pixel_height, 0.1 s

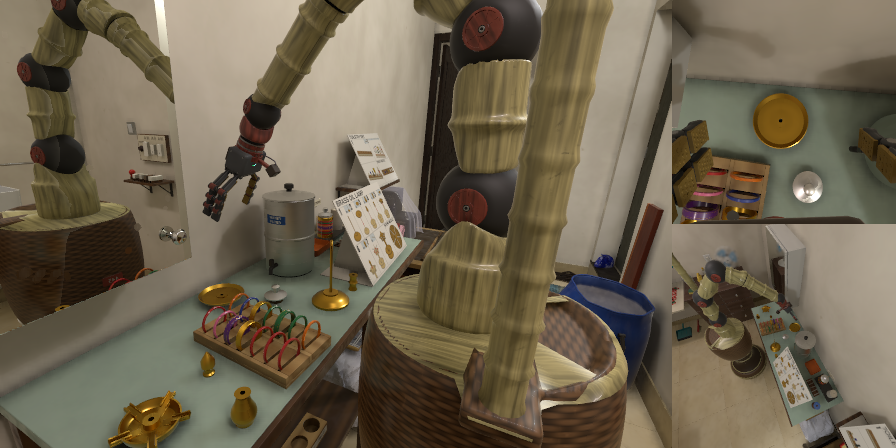R -279 227 868, -39 90 18, 35 -3 94, 132. Base. Camera 501, 1 29 96, 100 -2 0

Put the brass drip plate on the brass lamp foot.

R221211268499504507500
